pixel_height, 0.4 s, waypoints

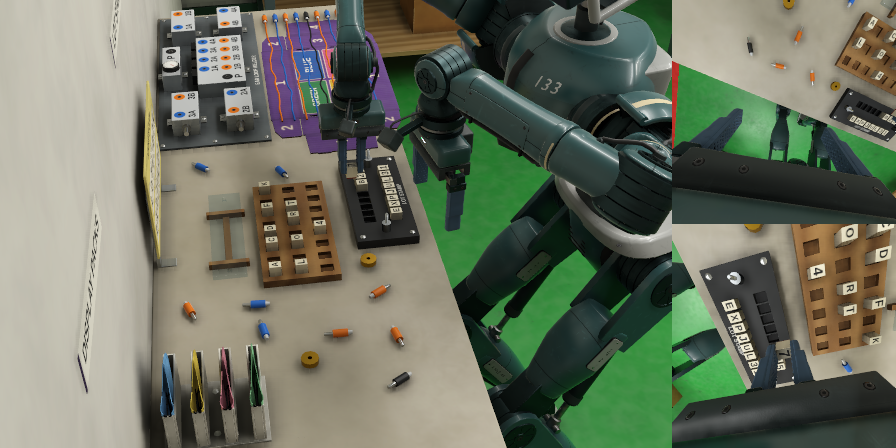R 11 991 1412, -1 100 0, -99 -1 -13, 19. L 131 844 1117, 0 100 0, -31 0 95, 110. Base. Camera 1083, -1 62 78, 100 2 0

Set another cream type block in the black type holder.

R362179053500500499481 L435197239 B500500500
